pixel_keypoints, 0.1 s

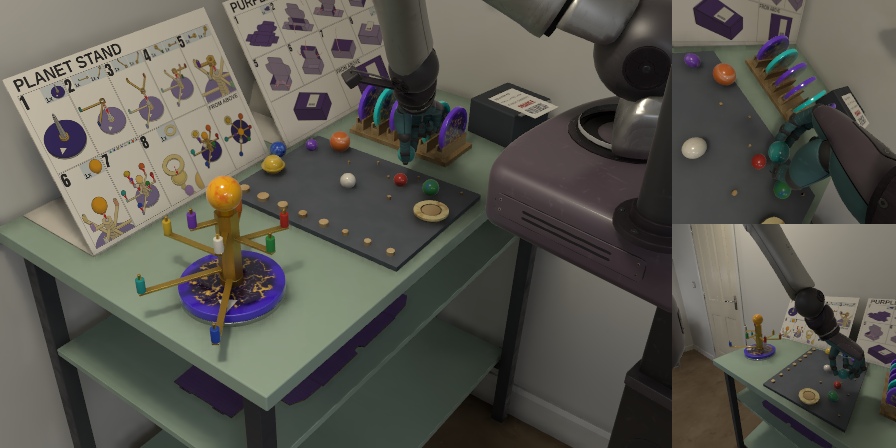R 126 -129 1421, 0 83 56, 21 -55 81, 26, tips 15 26 124, 24 68 125, 7 67 125, -10 41 62, -22 39 56. Base. Camera 764, 0 -83 -56

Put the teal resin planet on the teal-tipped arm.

R549287477546388482548376474t500503499i500499500m500498499r500500500l500500501 B500500500
